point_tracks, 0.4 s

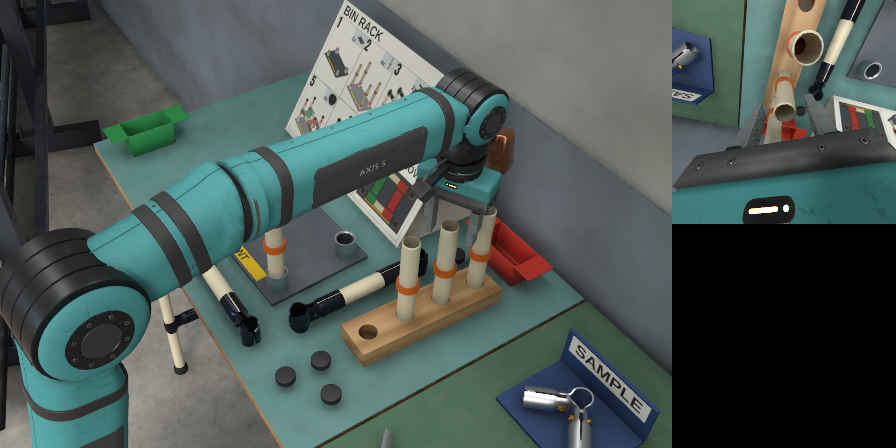R 173 9 1161, 0 72 69, -86 -35 37, 56. Camera 1798, 0 -72 -69
0: (458.7, 167.5, 1.078)
1: (473.3, 238.0, 1.147)
2: (427.3, 220.3, 1.175)

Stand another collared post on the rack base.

0: (457.2, 177.1, 1.091)
1: (471.8, 246.3, 1.160)
2: (426.2, 228.5, 1.188)
